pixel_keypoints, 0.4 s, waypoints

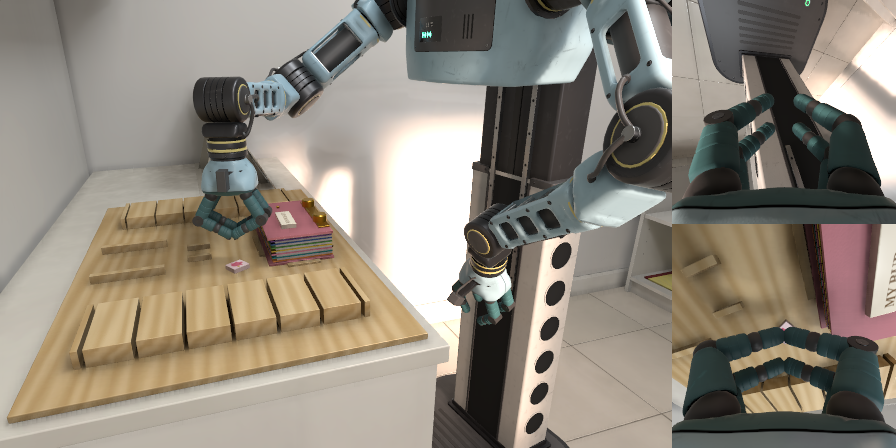R -164 25 767, 2 95 30, 100 -1 -3, 0, tips 19 -6 109, 19 7 109, -19 6 110, -19 -6 110. L 275 159 894, 13 67 73, -62 -51 59, 19, tips 19 18 131, 19 -18 131, -19 -18 131, -19 18 131. Base. Camera 1140, -2 -94 -34

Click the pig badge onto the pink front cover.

R388438488382542503406549475t500483501i500517500m500518500r500482500 L648566500633612502651633498t500500500i500500500m500500500r500500499 B500500500
